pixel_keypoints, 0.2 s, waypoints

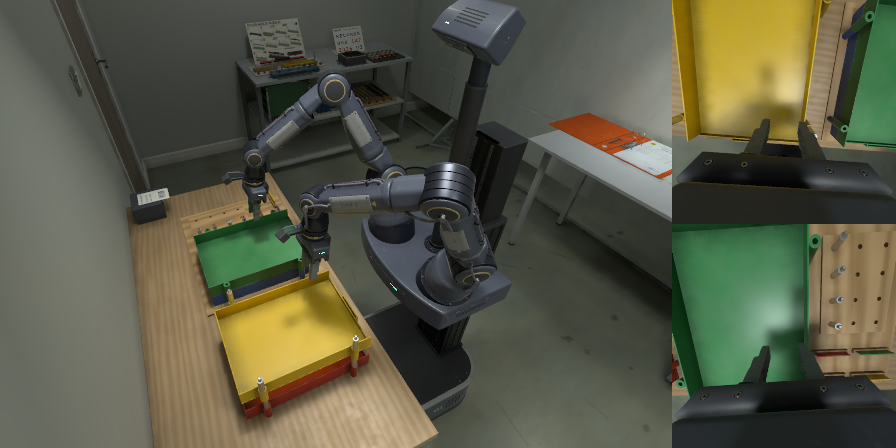R -281 -37 1304, -13 80 59, -48 -57 67, 40. L -72 122 1026, -12 79 60, -44 -58 68, 40. Base. Camera 977, 0 -76 -65

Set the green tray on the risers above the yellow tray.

R413438528416489527411474527 L462508544455547540464568542 B500500500
